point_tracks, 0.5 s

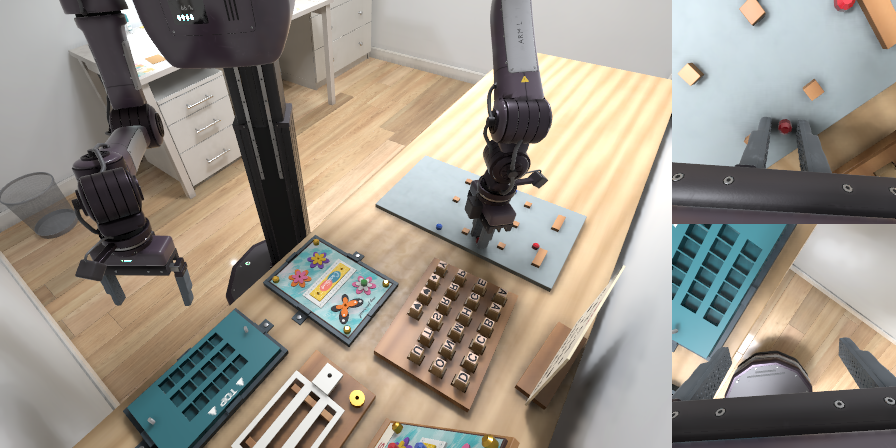R -319 127 646, 0 81 59, -100 -1 0, 110. L 314 29 810, 5 70 71, 12 71 -70, 26. Base. Camera 646, -5 -69 -72
0: (130.2, 242.7, 0.575)
1: (189.6, 296.2, 0.646)
2: (115.1, 295.8, 0.646)
10: (492.4, 195.1, 0.724)
11: (482.7, 244.1, 0.794)
12: (474.6, 228.7, 0.826)
base: (0.000, 0.000, 0.000)

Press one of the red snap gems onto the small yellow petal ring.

10: (493.6, 191.5, 0.717)
11: (481.3, 236.9, 0.796)
12: (477.7, 230.1, 0.810)
